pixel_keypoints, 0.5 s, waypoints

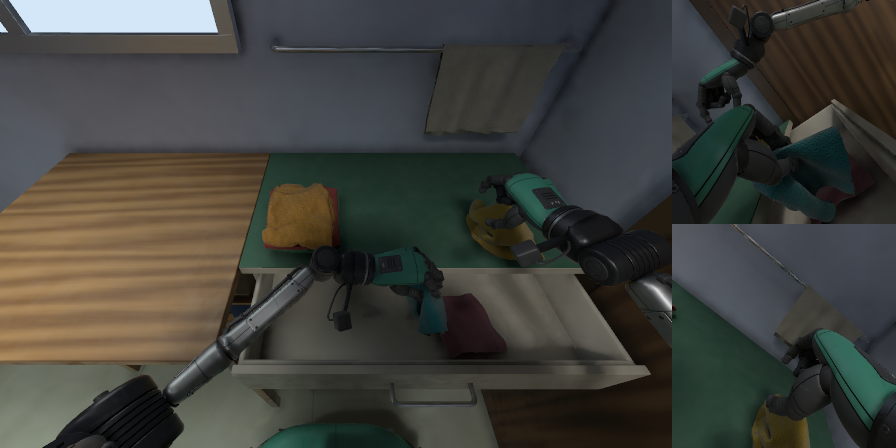R 296 -37 523, -10 12 99, -13 -99 11, 32, tips 15 14 124, 15 79 125, 6 44 74, -10 40 66, -21 40 59. L 186 133 525, 67 50 55, -74 45 50, 7, tips 16 -31 125, 21 -54 127, 5 -52 127, -12 -46 121, -28 -49 109. Base. Head 0 41. Camera 1297, 0 -67 -75

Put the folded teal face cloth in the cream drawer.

R701448500652488501647453499t500500500i500500500m500500499r500500499l500500500 L571583594598617574607613581t504458480i497526488m500514493r500503499l500500500 B500500500
